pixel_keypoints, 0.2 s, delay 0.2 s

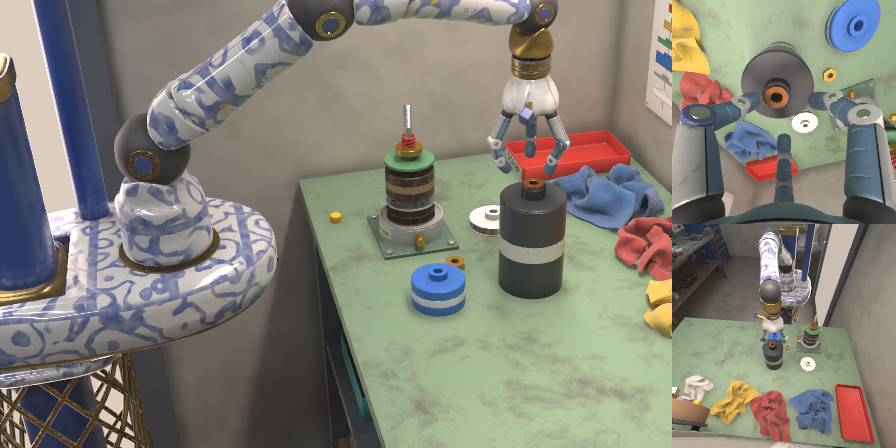R 310 -103 1558, 8 86 50, -72 -30 62, 60, tips 0 -38 146, 33 19 146, -33 19 146. Base. Camera 926, -7 -87 -49

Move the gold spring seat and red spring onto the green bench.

R649272531670383529628364530t500500500i501500500m499500500 B500500500
